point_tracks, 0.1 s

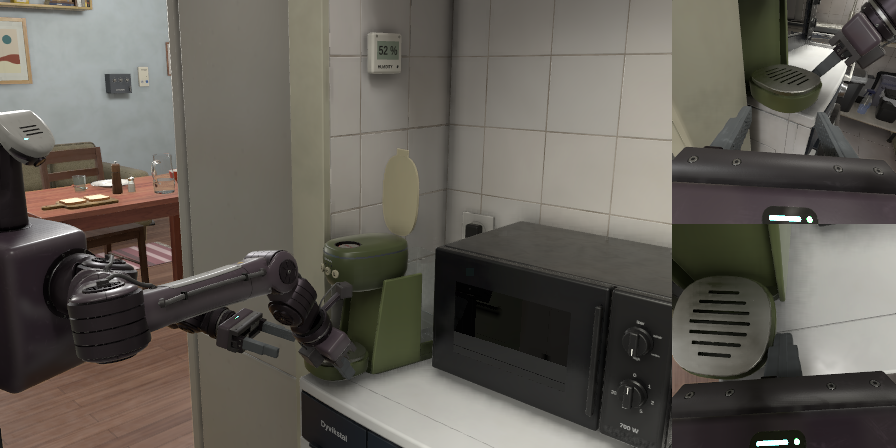R 20 274 1229, 45 69 57, 64 19 -74, 0. L -110 242 1338, 92 25 -29, -35 22 -91, 74. Camera 588, -1 -97 -23
0: (316.0, 331.4, 1.162)
1: (342.4, 368.1, 1.237)
2: (349.4, 372.0, 1.222)
10: (228.9, 325.0, 1.373)
11: (270.6, 351.5, 1.296)
12: (290.1, 333.5, 1.381)

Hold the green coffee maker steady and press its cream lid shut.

0: (315.7, 331.4, 1.165)
1: (341.2, 367.8, 1.241)
2: (348.3, 371.7, 1.226)
10: (228.7, 324.9, 1.374)
11: (270.4, 351.4, 1.296)
12: (290.0, 333.4, 1.382)
